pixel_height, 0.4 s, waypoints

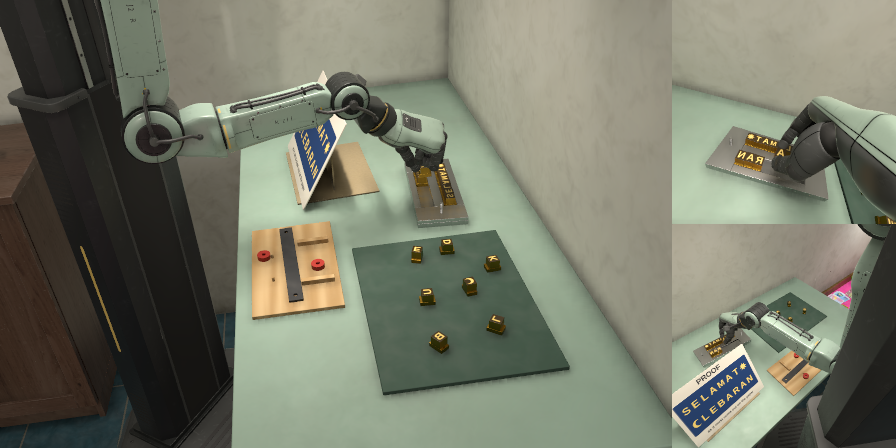R 128 676 1187, 11 94 33, 99 -8 -10, 5, tips 20 38 149, 22 71 151, 8 54 76, -14 52 67. Base. Camera 757, -5 56 83, 100 8 0

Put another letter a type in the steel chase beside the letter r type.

R422167066501495500495t502510498i502489497m500499501r500500500 B500500500
